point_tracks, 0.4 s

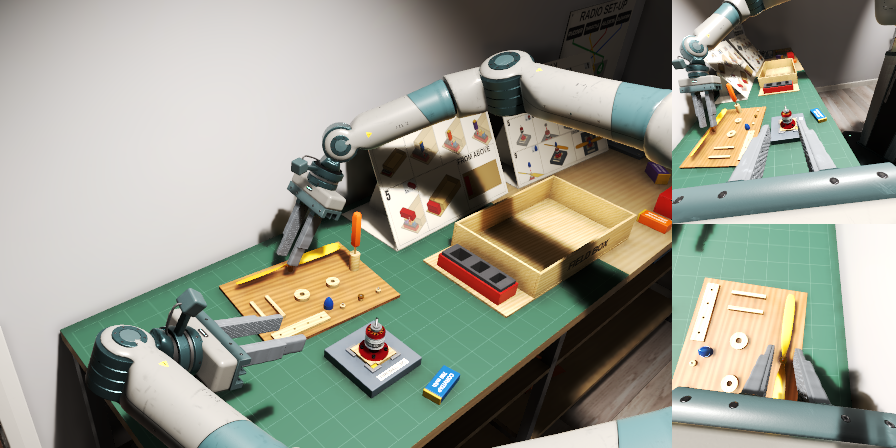R -98 64 1305, -41 87 26, -57 -47 67, 32. L -76 161 926, 68 -1 73, 66 44 -61, 45. Base. Camera 835, 5 -83 -56
0: (311.0, 203.0, 1.273)
1: (294.4, 260.2, 1.287)
2: (281.4, 247.7, 1.322)
10: (217.2, 344.2, 0.838)
11: (297.4, 344.5, 0.906)
12: (270.7, 320.6, 0.946)
base: (0.000, 0.000, 0.000)

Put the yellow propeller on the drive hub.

0: (310.5, 207.5, 1.279)
1: (293.8, 264.4, 1.293)
2: (280.9, 251.8, 1.328)
10: (217.3, 344.3, 0.838)
11: (297.5, 344.6, 0.906)
12: (270.8, 320.6, 0.945)
